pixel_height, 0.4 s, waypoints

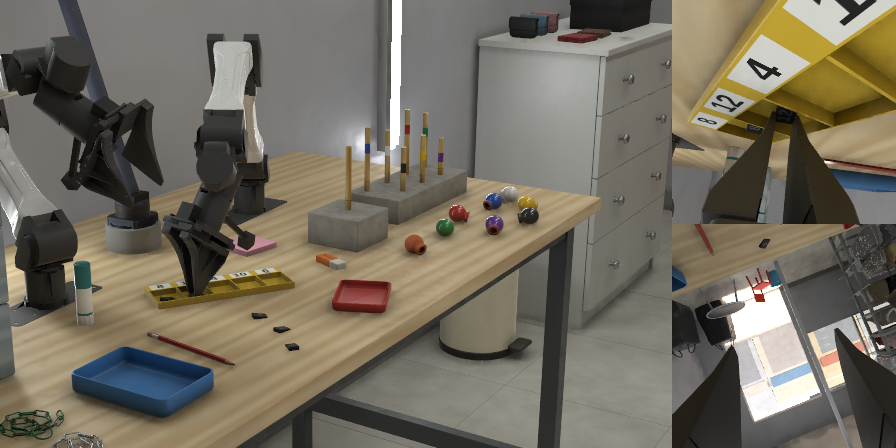R -282 425 1581, 81 53 -26, 42 -21 88, 75. L -222 618 1693, -37 82 -45, 77 0 -64, 14. Camera 635, 0 29 96, 100 0 0

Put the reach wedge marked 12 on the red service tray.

L206279030502496500497
